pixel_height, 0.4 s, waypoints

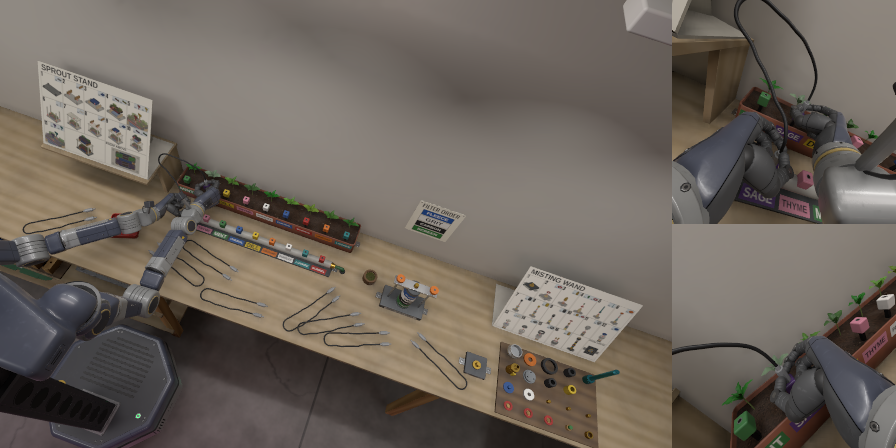R -323 1358 968, -31 34 89, 92 -13 37, 1, tips 22 35 105, 20 57 108, 7 45 63, -10 43 56, -22 42 51. L -366 1388 866, 88 45 11, 12 -1 -99, 0, tips 18 -38 104, 20 -51 106, 6 -44 64, -10 -43 57, -22 -42 51. Base. Camera 1471, 13 85 51, 99 -15 0

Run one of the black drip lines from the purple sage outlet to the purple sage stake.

R206184099497500501499t497514492i502483490m500500500r500499500l500500500 L191210056499500501500t502484492i503514492m500499499r500500500l501501501 B500500500
